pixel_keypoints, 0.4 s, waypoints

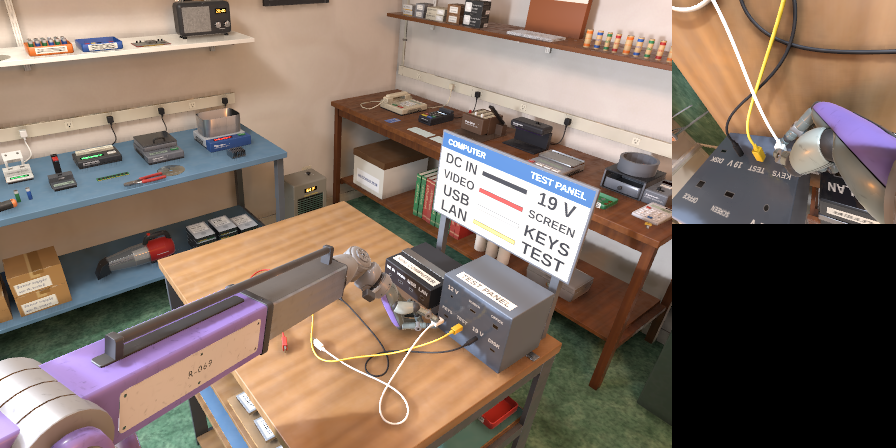R 228 225 1149, 97 15 -19, -3 86 51, 0, tips 16 44 122, 16 63 122, 6 33 71, -8 29 64, -17 31 56. Base. Camera 825, 2 -86 -50

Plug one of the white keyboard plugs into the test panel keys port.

R546627500597636500596645500t502513494i501487497m500500499r500501499l501500501 B500500500
